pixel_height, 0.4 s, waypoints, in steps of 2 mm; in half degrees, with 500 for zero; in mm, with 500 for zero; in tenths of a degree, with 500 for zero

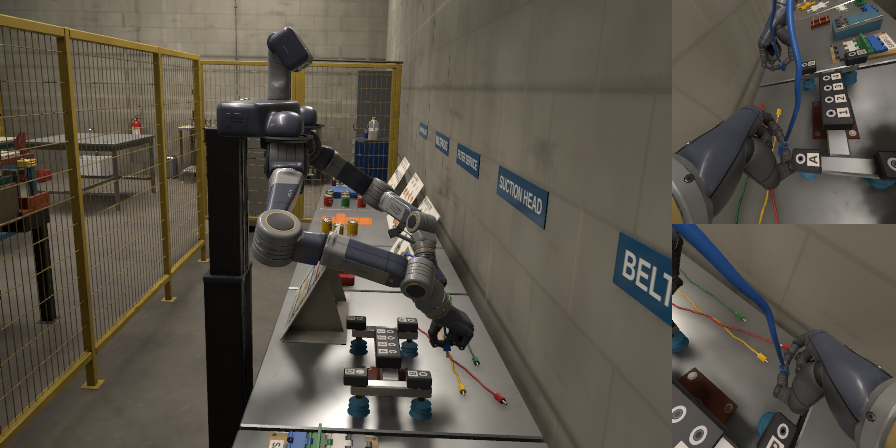R 267 575 1195, -9 96 26, 97 3 22, 3, tips 18 34 106, 20 59 108, 6 46 62, -10 43 55, -22 42 50. L 234 567 1436, -25 96 -11, -41 0 91, 4, tips 18 -33 107, 18 -59 108, 7 -46 62, -10 -43 55, -22 -42 50. Base. Camera 1569, 1 23 97, 100 -2 0

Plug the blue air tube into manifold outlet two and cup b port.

R431350502532500502497t503522485i503480487m500500501r500501500l500500500 L399313505482509527496t501488493i502510495m500500500r500500501l501500501 B500500500
